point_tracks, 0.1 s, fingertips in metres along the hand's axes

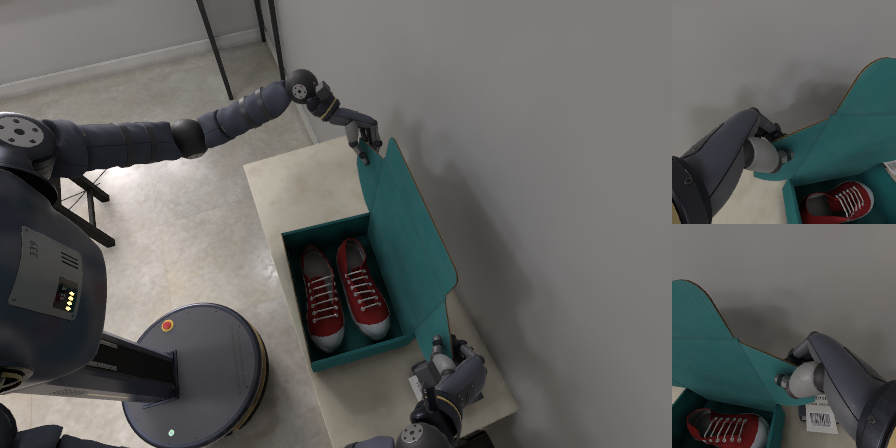R 194 210 633, -10 -29 95, 99 -14 6, 0, tips 15 40 124, 18 52 125, 3 52 125, -13 51 122, -28 50 109. L 79 -154 833, 27 92 28, -93 32 -17, 0, tips 16 -41 124, 20 -53 125, 4 -53 125, -13 -51 122, -27 -51 109. Base. Camera 950, 0 -48 -88
0: (474.1, 388.0, 0.519)
1: (436.9, 340.1, 0.633)
2: (447.6, 338.3, 0.634)
3 thumb: (0.015, 0.040, 0.124)
4 index: (0.018, 0.052, 0.125)
5 middle: (0.003, 0.052, 0.125)
6 ring: (-0.013, 0.051, 0.122)
7 little: (-0.028, 0.050, 0.109)
10: (355.3, 107.0, 0.799)
11: (364.2, 159.5, 0.831)
12: (371.9, 157.0, 0.834)
13 thumb: (0.016, -0.041, 0.124)
14 index: (0.020, -0.053, 0.125)
15 middle: (0.004, -0.053, 0.125)
16 ring: (-0.013, -0.051, 0.122)
17 little: (-0.027, -0.051, 0.109)
base: (0.000, 0.000, 0.000)

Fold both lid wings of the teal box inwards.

0: (462.0, 389.9, 0.518)
1: (433.3, 340.1, 0.633)
2: (444.4, 339.9, 0.633)
3 thumb: (0.020, 0.069, 0.108)
4 index: (0.020, 0.035, 0.117)
5 middle: (0.005, 0.044, 0.121)
6 ring: (-0.012, 0.046, 0.120)
7 little: (-0.027, 0.049, 0.109)
10: (347.7, 109.6, 0.795)
11: (361.9, 160.8, 0.829)
12: (369.1, 157.4, 0.834)
13 thumb: (0.019, -0.072, 0.107)
14 index: (0.020, -0.037, 0.118)
15 middle: (0.004, -0.045, 0.121)
16 ring: (-0.012, -0.047, 0.120)
17 little: (-0.027, -0.050, 0.108)
